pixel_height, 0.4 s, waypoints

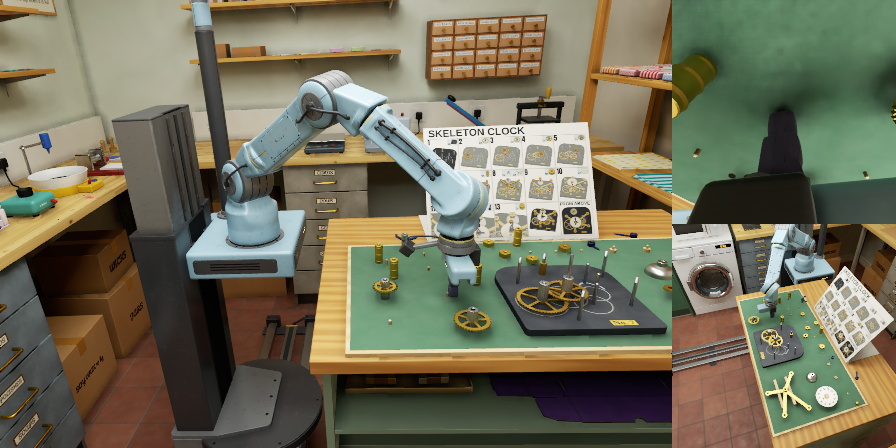R 210 458 754, 0 100 0, -4 0 -100, 0. Base. Camera 482, -2 38 93, 100 5 0

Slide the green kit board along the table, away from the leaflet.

R373293024500500500500 B500500500
